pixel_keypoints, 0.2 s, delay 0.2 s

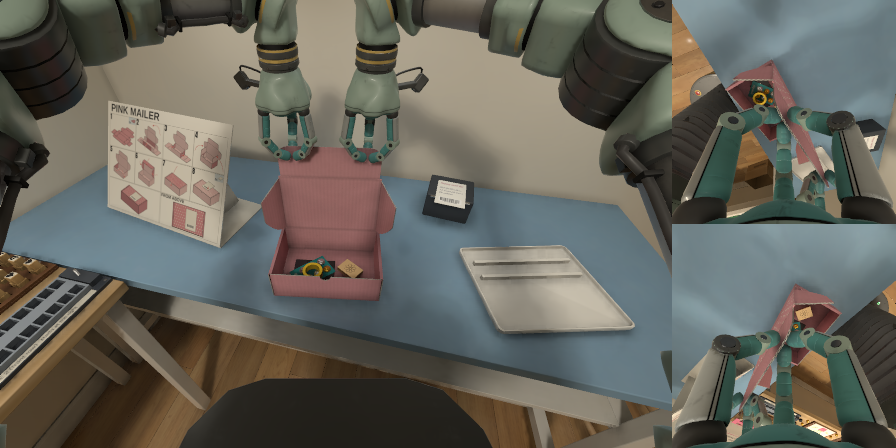R 59 -130 522, 0 69 72, -10 72 -69, 8, tips 0 -14 144, 10 6 142, -9 5 143. L -84 -135 530, 1 69 72, 2 -72 69, 8, tips 0 13 144, 9 -6 143, -10 -6 143. Base. Head 0 41. Camera 519, 0 -75 -67

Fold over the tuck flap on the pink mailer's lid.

R533290495527384503528401483t500494503i506504504m493504505 L449288496459381503455398483t500506503i507496504m494497504 B500500500 E499500
